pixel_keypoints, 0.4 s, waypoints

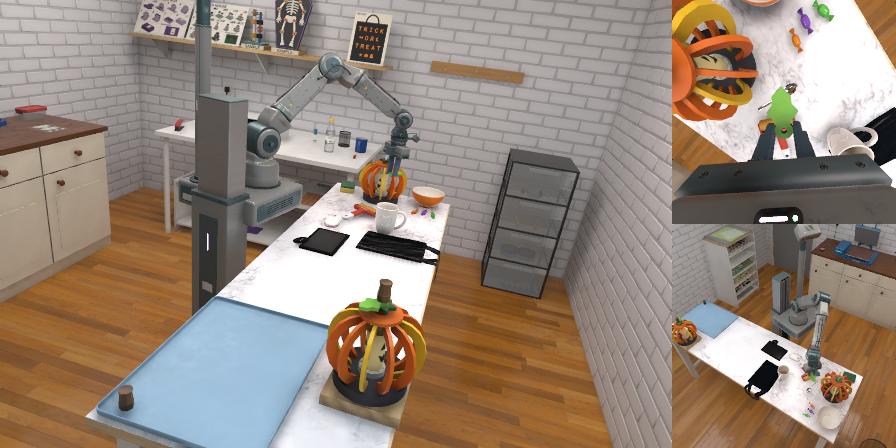R 234 -215 2030, -15 90 40, 55 41 -72, 25. Base. Camera 738, 11 -92 -38

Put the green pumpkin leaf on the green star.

R546350539539391533543392542 B500500500
